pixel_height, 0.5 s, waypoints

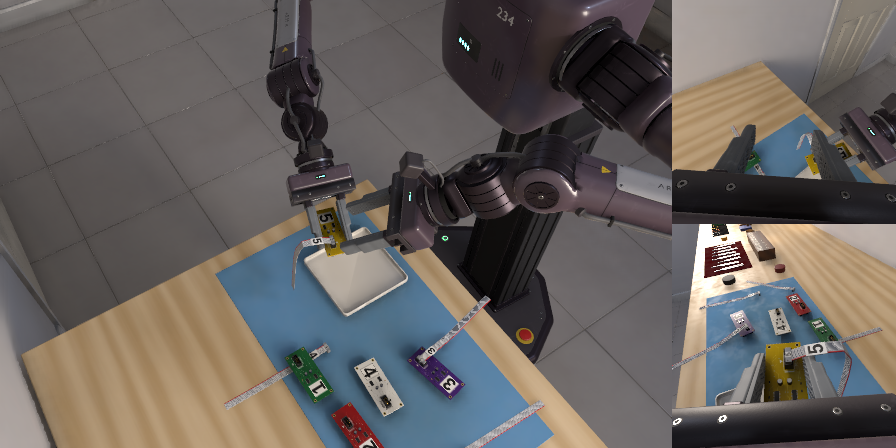R 0 908 640, 25 51 -83, -96 0 -29, 39. L 28 745 546, -81 57 11, 13 0 99, 60. Base. Camera 1069, 0 80 59, 100 0 0

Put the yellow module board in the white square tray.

R354262066500500500490 L353226324500500500500 B500500500
